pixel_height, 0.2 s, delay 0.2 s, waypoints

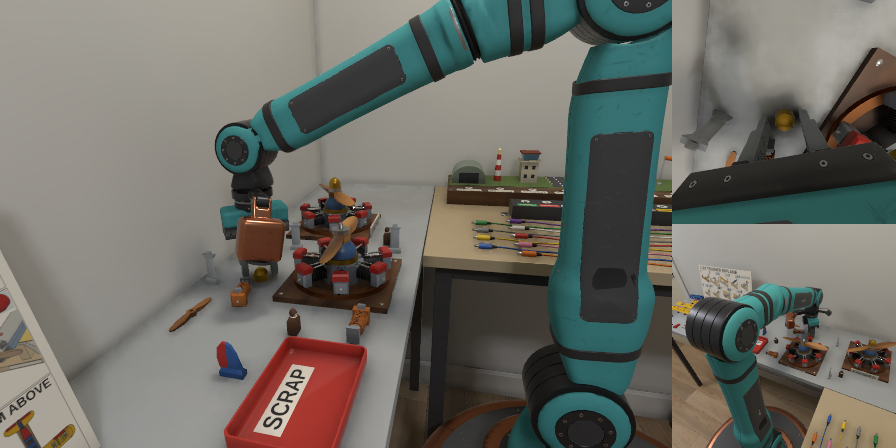R -150 320 694, 0 100 0, 94 0 35, 41. Camera 341, -1 32 95, 100 3 0

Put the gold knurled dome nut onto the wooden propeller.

R259271015500500500500
